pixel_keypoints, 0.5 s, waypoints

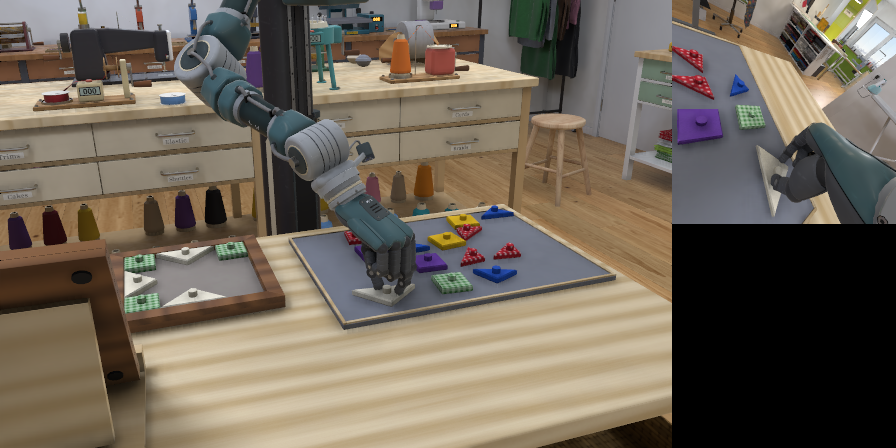R 78 88 935, 5 93 36, 83 16 -53, 9, tips 16 30 125, 16 64 126, 7 44 74, -10 40 66, -22 39 59. Base. Camera 458, -2 -93 -36

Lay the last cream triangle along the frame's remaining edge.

R550476501545588499557592504t499507499i500495500m500500500r500500500l500500500 B500500500
